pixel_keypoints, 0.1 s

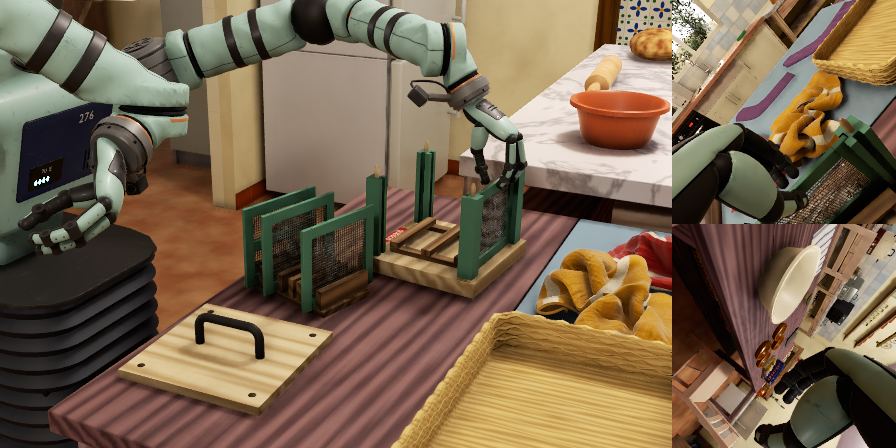R -289 8 856, -81 49 -32, 54 42 -73, 33, tips 12 16 104, 18 62 105, 3 62 105. L 230 -66 1278, 1 93 37, -85 -19 50, 13, tips 13 -25 104, 18 -50 106, 3 -51 105. Base. Camera 564, 0 -93 -37

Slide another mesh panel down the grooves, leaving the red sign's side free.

R311424500t500500500i501500500m500500500 L654287488636407490660414488t500501500i500496500m500497500
